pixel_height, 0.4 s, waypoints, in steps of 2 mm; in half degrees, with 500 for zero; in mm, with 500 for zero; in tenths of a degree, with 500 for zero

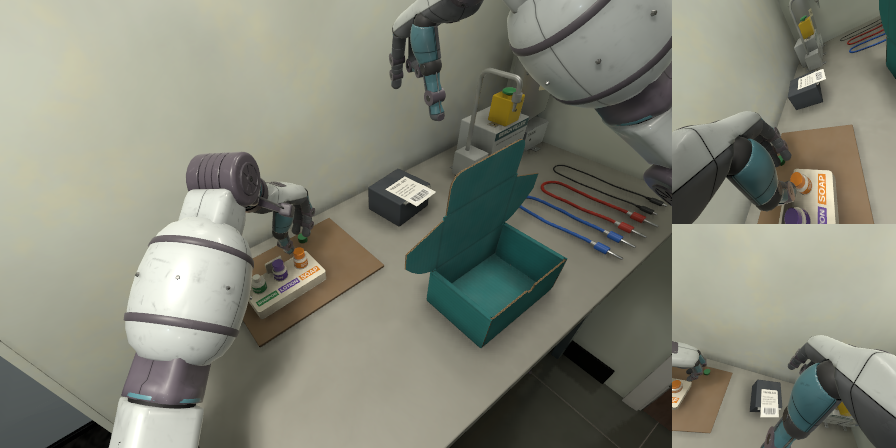R 113 244 589, 0 100 0, -31 0 95, 85, tips 21 -14 152, 22 130 152, 9 54 93. L -130 512 539, -1 100 0, -37 0 -93, 35, tips 21 -31 153, 34 -86 154, 9 -86 154. Base. Camera 1471, -5 67 74, 100 8 0

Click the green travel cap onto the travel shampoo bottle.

R414093613500500500501t500500500i501500501m500500500 L300226452500500500502t500501500i500499500m500499500 B500500500
